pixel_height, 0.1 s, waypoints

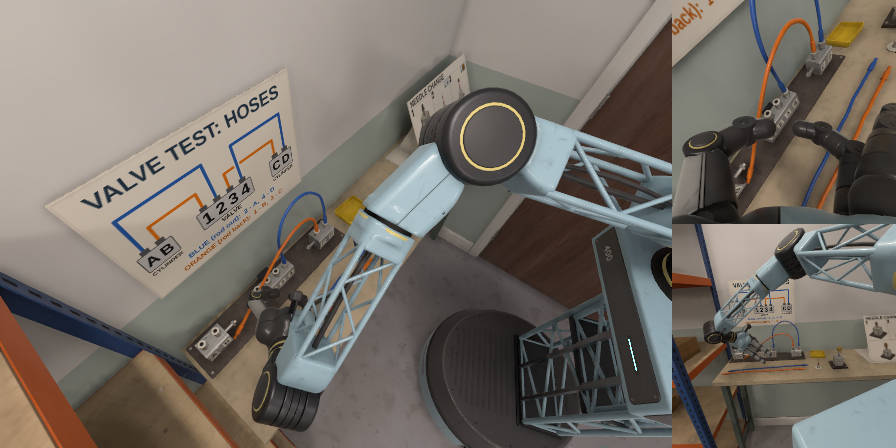R -119 685 276, -17 54 83, 93 37 -6, 19, tips 0 -22 158, 30 123 158, 0 20 160, -30 123 159. Camera 831, 1 82 57, 100 -1 0

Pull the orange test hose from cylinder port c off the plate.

R264297136488507505500t500500500i500501499m500501500r500502498
